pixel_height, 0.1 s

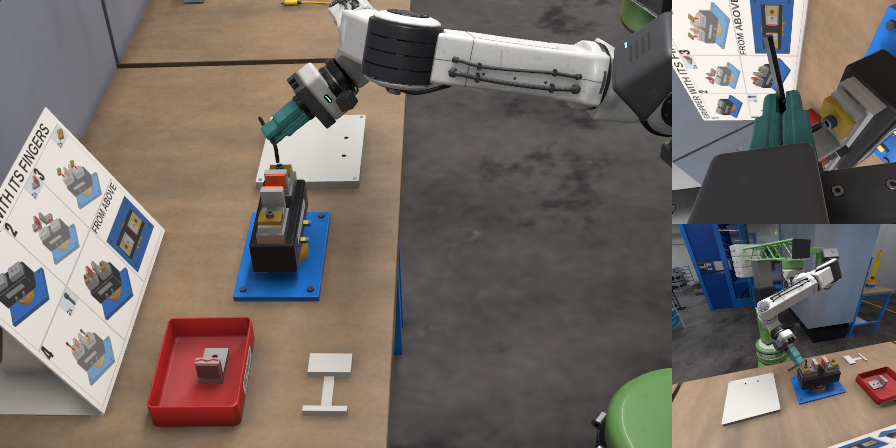R -176 929 1413, -81 50 -30, 47 87 17, 6. Base. Camera 1117, -5 62 78, 100 8 0

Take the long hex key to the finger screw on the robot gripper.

R273133187500500500494 B500500500
